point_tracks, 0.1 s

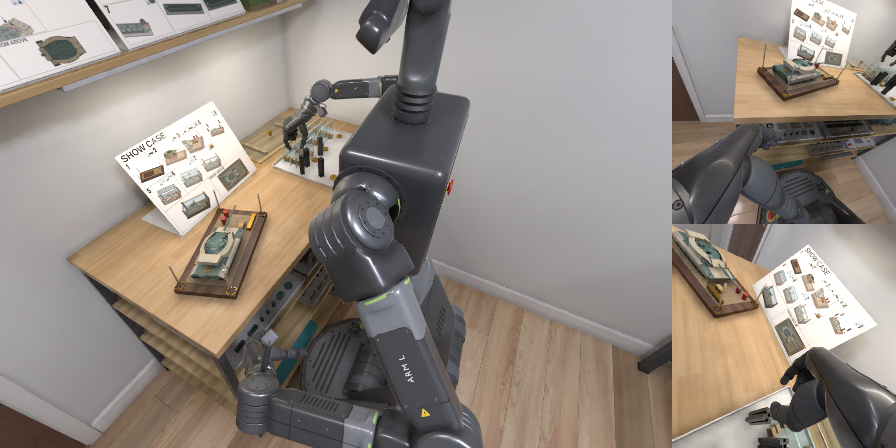R -150 -290 1242, -2 71 71, -97 14 -17, 15, tips 15 26 124, 15 69 125, 7 43 74, -10 40 66, -21 39 59. L -127 281 783, 47 6 88, 86 18 -47, 96, tips 15 12 123, 21 -106 124, 4 -106 125, -13 -107 122, -28 -104 102. Base. Camera 804, 1 -71 -70
0: (292.4, 115.0, 1.157)
1: (299.3, 144.7, 1.245)
2: (289.9, 145.6, 1.239)
3: (0.015, 0.026, 0.124)
4: (0.015, 0.069, 0.125)
5: (0.007, 0.043, 0.074)
6: (-0.010, 0.040, 0.066)
7: (-0.021, 0.039, 0.059)
10: (244.5, 357.6, 0.678)
11: (300.9, 351.6, 0.756)
12: (262.1, 334.4, 0.811)
13: (0.015, 0.012, 0.123)
14: (0.021, -0.106, 0.124)
15: (0.004, -0.106, 0.125)
16: (-0.013, -0.107, 0.122)
17: (-0.028, -0.104, 0.102)
base: (0.000, 0.000, 0.000)

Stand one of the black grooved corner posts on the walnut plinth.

0: (298.3, 117.1, 1.187)
1: (305.2, 146.3, 1.273)
2: (295.7, 146.9, 1.269)
3: (0.015, 0.025, 0.124)
4: (0.015, 0.069, 0.126)
5: (0.006, 0.043, 0.075)
6: (-0.010, 0.041, 0.066)
10: (244.5, 357.6, 0.678)
11: (300.9, 351.6, 0.756)
12: (262.0, 334.4, 0.811)
